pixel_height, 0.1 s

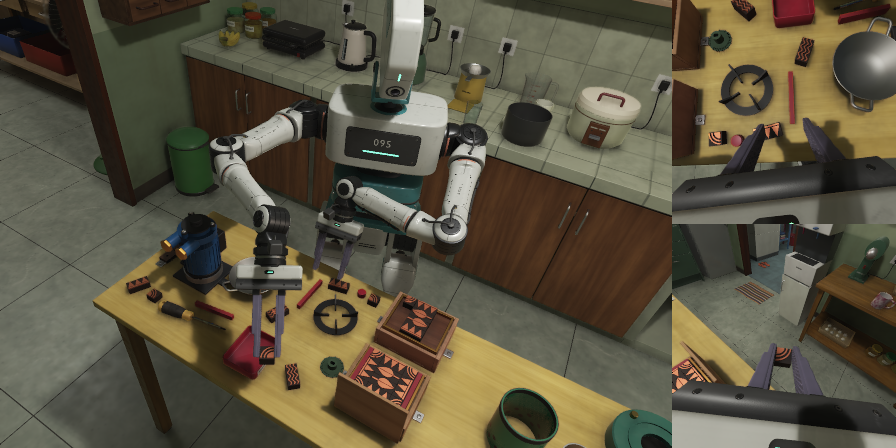R -82 783 532, 3 64 -76, -100 0 -5, 28. L 46 991 961, -17 93 -34, -90 -1 43, 69. Base. Camera 1056, 4 65 76, 100 -7 0

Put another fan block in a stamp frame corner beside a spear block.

R266349273500500500472 L327269064500500500500 B500500538
